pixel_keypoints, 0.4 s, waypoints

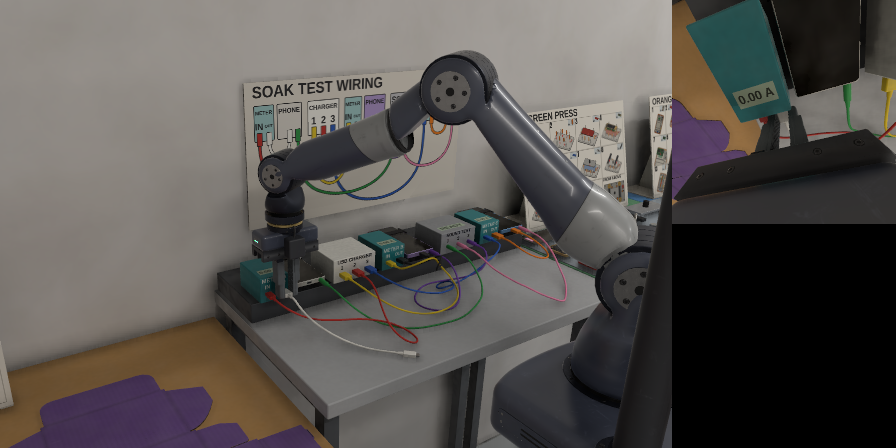R -90 120 1161, 0 94 34, 84 -18 50, 15. Base. Camera 591, 1 -94 -35

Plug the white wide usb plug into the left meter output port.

R446501506443594511452590504 B500500500
